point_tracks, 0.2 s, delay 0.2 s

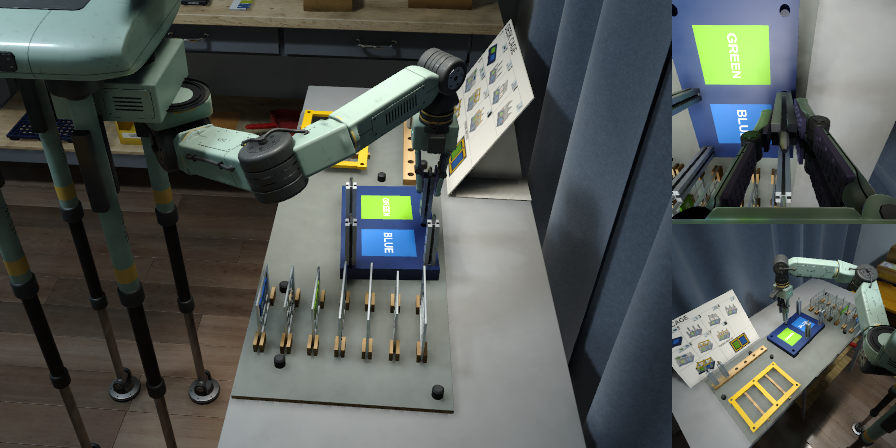R 187 -83 1386, -1 78 63, 100 2 -1, 21. Base. Camera 1767, 0 -78 -62
0: (433.4, 130.8, 1.311)
1: (417.4, 181.8, 1.387)
2: (437.9, 182.2, 1.386)
base: (0.000, 0.000, 0.000)

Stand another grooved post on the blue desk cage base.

0: (432.6, 133.8, 1.316)
1: (419.4, 184.7, 1.391)
2: (435.4, 184.9, 1.390)
